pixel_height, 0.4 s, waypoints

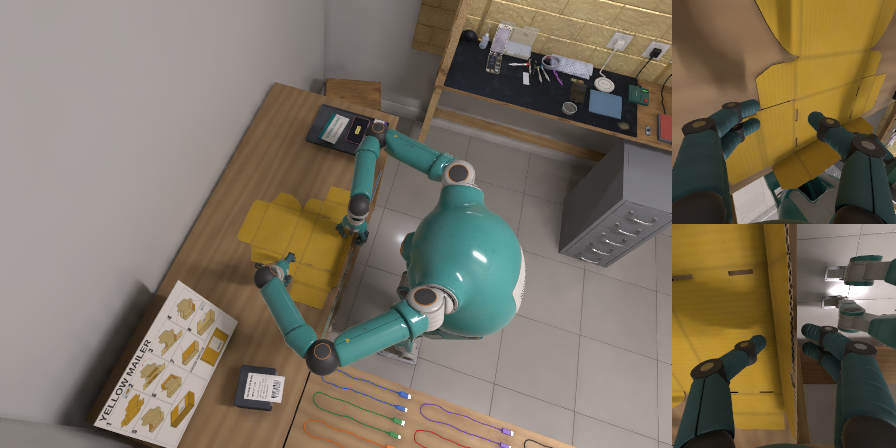R 112 1463 723, -5 100 0, 95 4 -32, 40, tips 0 -29 146, 12 27 147, -12 28 147. L -110 1443 583, 22 86 47, 35 -52 78, 53, tips 0 36 145, 12 -35 146, -12 -35 146. Base. Camera 1510, 3 88 47, 100 -4 0

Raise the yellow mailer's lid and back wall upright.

R350236046501500501482t500510500i500490500m500490500 L274270064530491484503t500501500i500499500m500499500 B500500500
